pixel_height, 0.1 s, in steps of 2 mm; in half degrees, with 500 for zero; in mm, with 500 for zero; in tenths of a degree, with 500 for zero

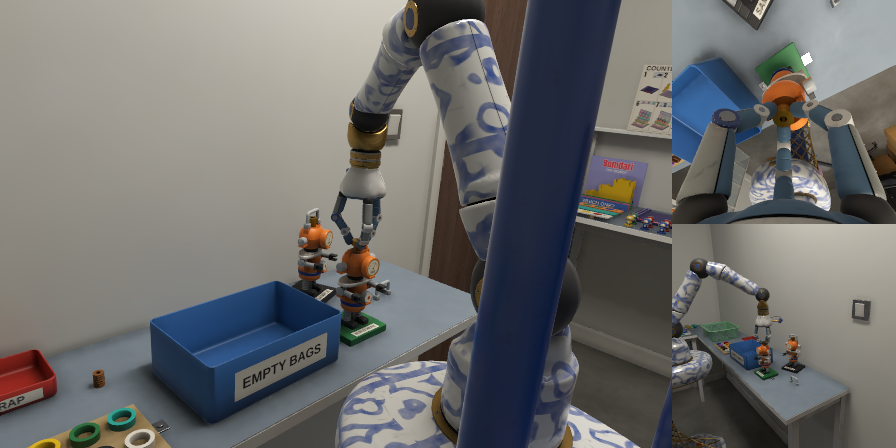R 65 304 937, 0 100 0, 96 0 -29, 19, tips 0 -17 146, 14 8 146, -16 9 146. Base. Camera 1305, 2 28 96, 100 -6 0

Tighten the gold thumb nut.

R358238501500558500485t500511495i485494492m513491492 B500500500
